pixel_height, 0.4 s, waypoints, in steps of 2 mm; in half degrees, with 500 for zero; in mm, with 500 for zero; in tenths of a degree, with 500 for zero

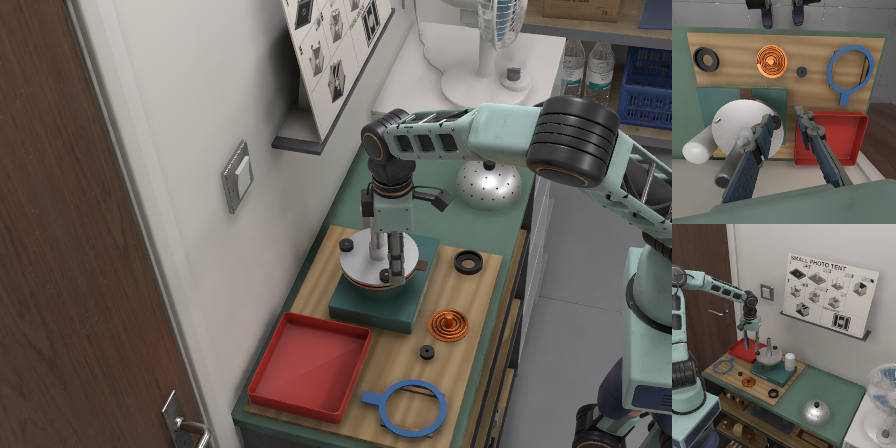R 9 1148 1062, 0 100 0, -4 0 -100, 36. Base. Camera 2188, -6 70 71, 100 8 0

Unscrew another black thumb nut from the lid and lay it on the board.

R385260513500561500500 B500500500
